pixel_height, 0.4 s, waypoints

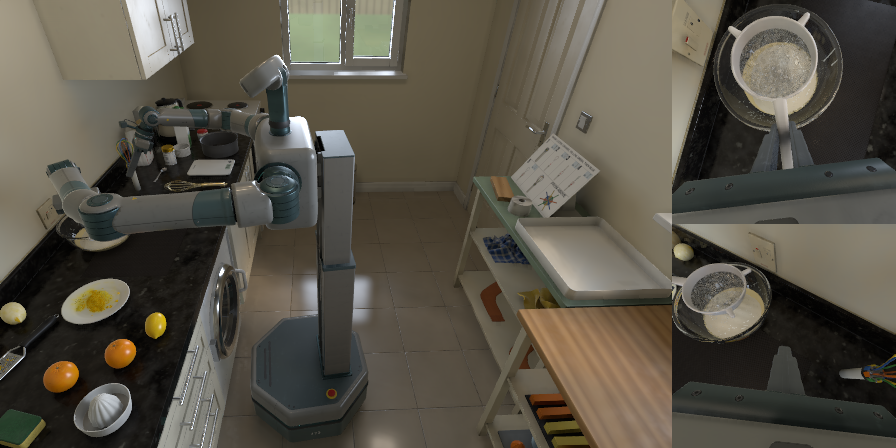R -858 776 1434, -42 85 -32, -48 9 87, 0. L -839 804 1081, -12 97 23, 90 0 44, 19. Base. Camera 950, 1 58 81, 100 -2 0

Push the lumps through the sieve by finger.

R124176177504499487500 L093226139500501500491 B500500500
